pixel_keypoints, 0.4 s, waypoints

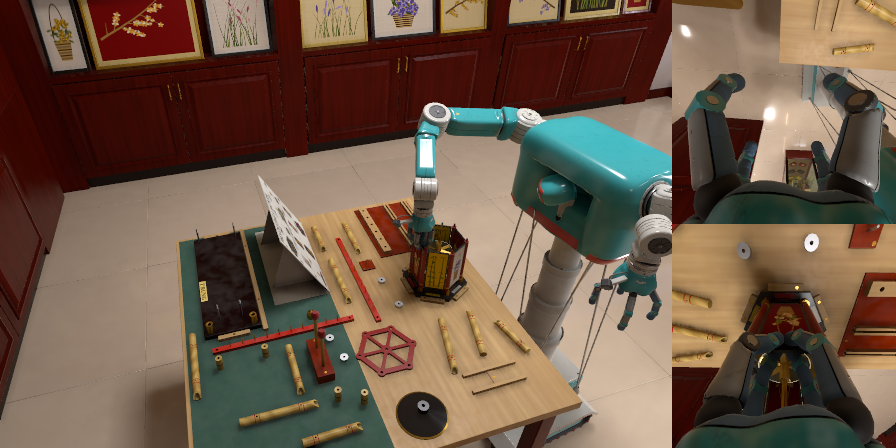R 274 67 1587, 2 81 59, 47 -53 71, 5, tips 0 -9 123, 9 0 123, 0 10 122, -9 0 123. L 664 194 1125, 2 80 60, -91 -23 34, 106, tips 0 60 123, 59 0 123, 0 -60 124, -60 0 123. Base. Camera 1178, -2 -80 -59

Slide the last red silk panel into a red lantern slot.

R585484500579533498583525502t500494499i506500499m500506499r494500500 L800566500751610501815636499t500500500i500500500r500500500 B500500500
